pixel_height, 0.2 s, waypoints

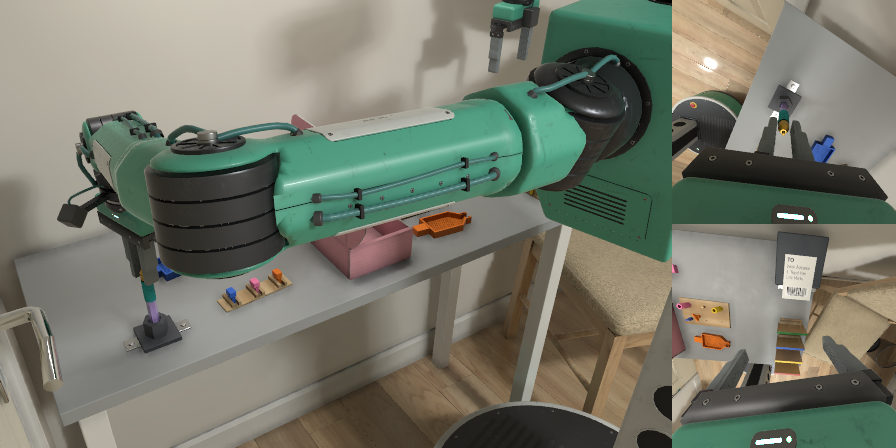R 369 402 1298, 0 100 0, 68 0 73, 110. L -282 542 729, 1 100 -1, -76 1 65, 21. Base. Camera 667, 0 53 85, 100 0 0

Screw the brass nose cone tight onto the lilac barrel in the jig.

R508059265500500500500 L143271125499440500500 B500500500
